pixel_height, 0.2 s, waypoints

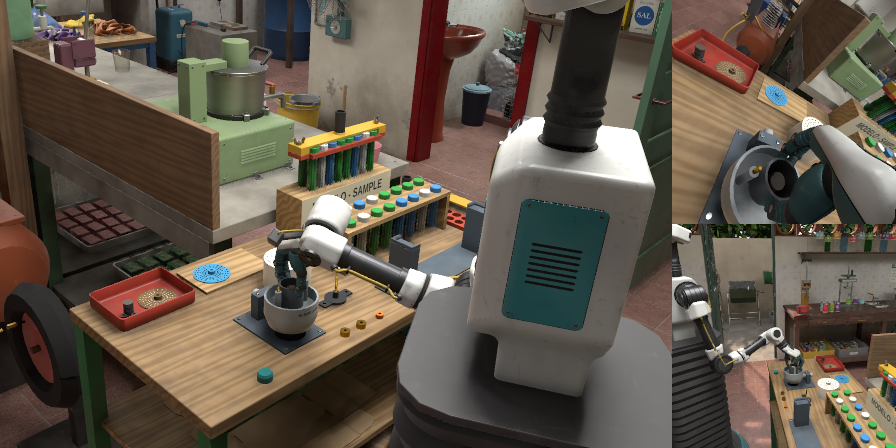R -47 759 1282, 0 100 1, -52 -1 85, 45, tips 15 17 124, 24 76 126, 6 77 125, -10 42 56, -22 41 51. Base. Camera 881, 3 43 90, 100 -6 0

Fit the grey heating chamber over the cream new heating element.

R290285117500500500486t501516497i499491499m500492498r500500500l500500500 B501500500
